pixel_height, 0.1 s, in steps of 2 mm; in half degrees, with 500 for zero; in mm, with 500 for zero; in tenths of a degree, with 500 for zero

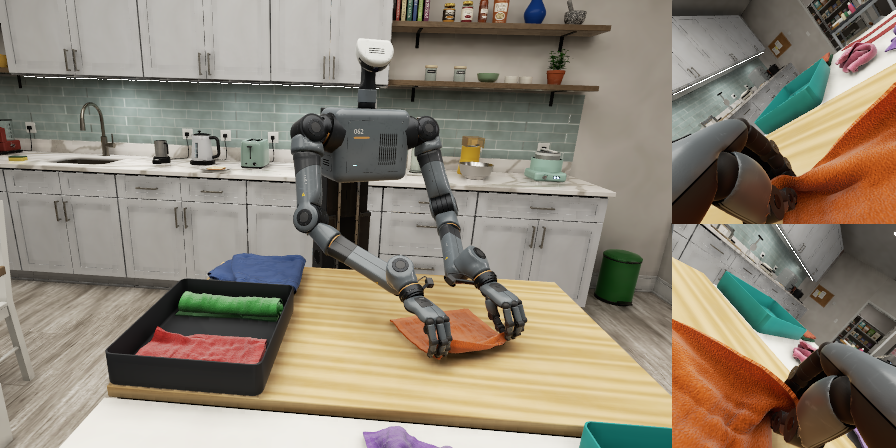R 270 573 895, 15 93 -34, 38 -37 -85, 0, tips 17 41 122, 24 58 125, 6 55 124, -13 52 121. L 465 568 975, 17 93 -34, -38 38 84, 2, tips 17 -41 122, 25 -60 125, 6 -59 125, -13 -54 121. Base. Camera 1388, 1 28 96, 100 -3 0

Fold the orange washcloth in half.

R438349407500500500510t500492502i500503500m500505501r499507500 L505332410500501501507t500508502i500499500m500498500r499493500 B500500500
